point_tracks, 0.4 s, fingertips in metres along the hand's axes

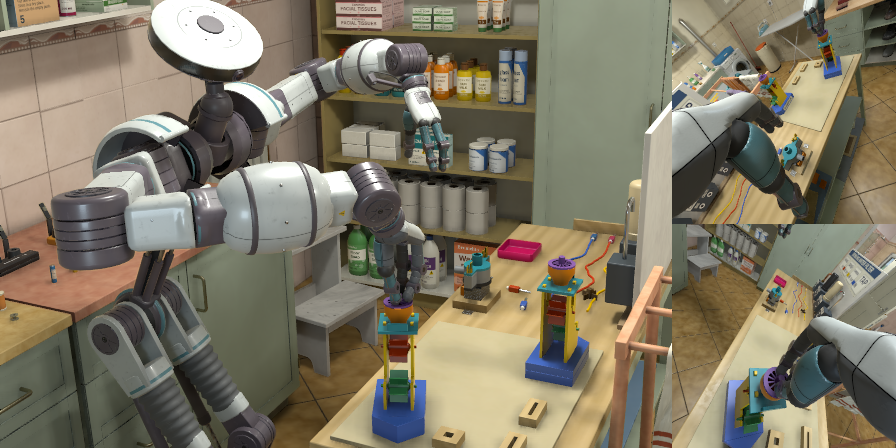R 117 122 1679, 4 94 33, 58 -30 76, 3, tips 20 43 153, 30 72 155, 6 61 153. L 210 -162 2241, 4 95 32, -39 -28 88, 119, tips 22 14 152, 30 -130 154, 6 -130 154. Camera 1784, -4 -94 -33
0: (397.3, 228.3, 1.639)
1: (395.4, 292.2, 1.671)
2: (402.1, 287.7, 1.688)
3 thumb: (0.020, 0.043, 0.153)
4 index: (0.030, 0.072, 0.155)
5 middle: (0.006, 0.061, 0.153)
10: (420.5, 108.3, 2.203)
11: (407.9, 150.7, 2.302)
12: (435.0, 163.2, 2.181)
13 thumb: (0.022, 0.014, 0.152)
14 index: (0.030, -0.130, 0.154)
15 middle: (0.006, -0.130, 0.154)

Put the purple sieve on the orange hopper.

0: (397.5, 227.7, 1.639)
1: (394.7, 292.2, 1.668)
2: (403.1, 286.7, 1.690)
3 thumb: (0.020, 0.039, 0.153)
4 index: (0.030, 0.075, 0.154)
5 middle: (0.006, 0.066, 0.153)
10: (420.6, 108.4, 2.203)
11: (408.0, 150.8, 2.302)
12: (435.1, 163.3, 2.181)
